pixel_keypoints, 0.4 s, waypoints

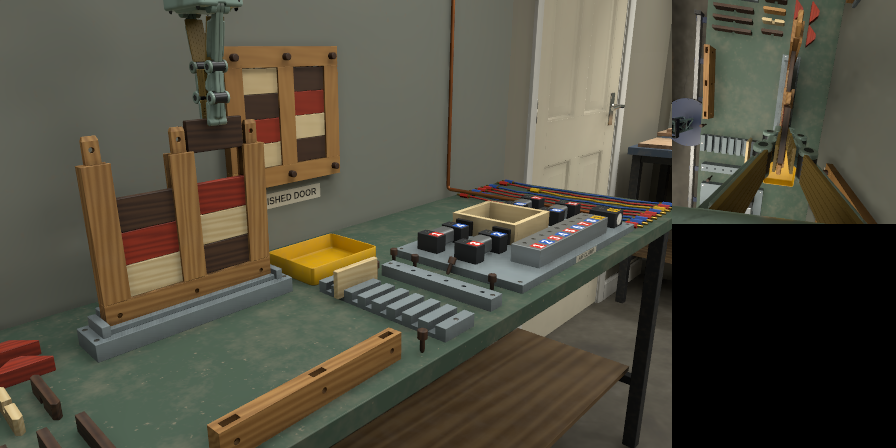R -211 -192 952, 3 96 28, -68 -18 71, 11. Base. Camera 412, -3 -96 -28

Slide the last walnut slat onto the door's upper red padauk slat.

R372259511381366515375365507 B500500500
